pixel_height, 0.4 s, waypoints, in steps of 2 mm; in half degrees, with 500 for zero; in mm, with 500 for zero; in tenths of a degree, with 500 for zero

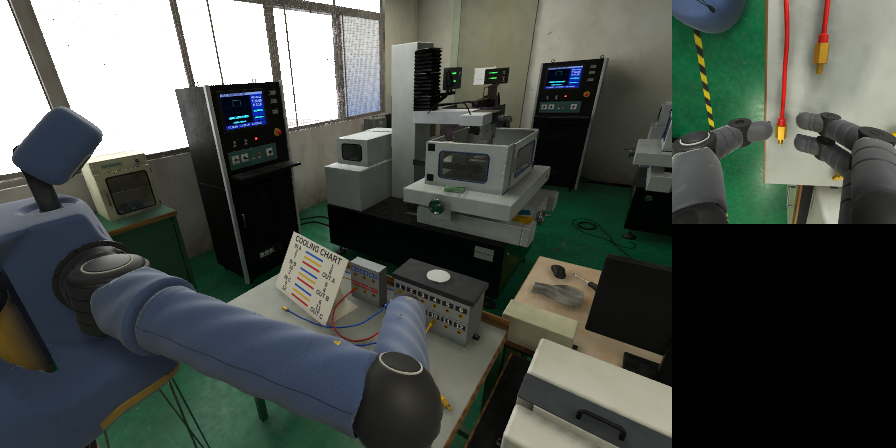R 126 899 675, 0 100 1, 66 0 75, 25, tips 0 -25 159, 15 23 160, -15 23 160. Base. Camera 1787, -3 40 92, 100 7 0

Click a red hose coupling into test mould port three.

R398412428500501500501t500499500i500500500m500499500 B500500500
